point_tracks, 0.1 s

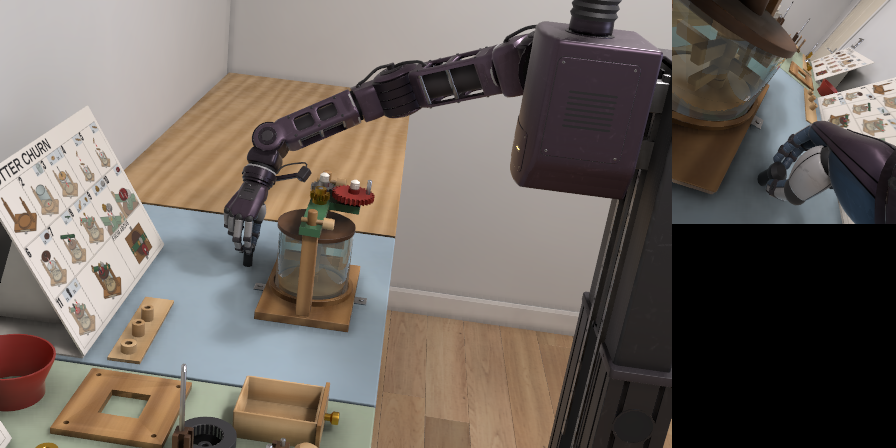R -164 40 1615, -10 92 38, -36 33 -87, 20, tips 13 21 105, 20 53 106, 5 53 105, -8 34 55, -18 32 50. Base. Camera 710, 10 -92 -38
0: (251.5, 184.4, 1.569)
1: (252.3, 240.5, 1.632)
2: (242.9, 247.8, 1.598)
3: (0.013, 0.021, 0.105)
4: (0.020, 0.053, 0.106)
5: (0.005, 0.053, 0.105)
6: (-0.008, 0.034, 0.055)
7: (-0.018, 0.032, 0.050)
base: (0.000, 0.000, 0.000)

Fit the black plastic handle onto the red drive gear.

0: (251.4, 184.7, 1.569)
1: (250.3, 242.3, 1.625)
2: (244.9, 246.4, 1.605)
3: (0.015, 0.038, 0.100)
4: (0.019, 0.045, 0.103)
5: (0.005, 0.047, 0.102)
6: (-0.008, 0.034, 0.052)
7: (-0.017, 0.032, 0.048)
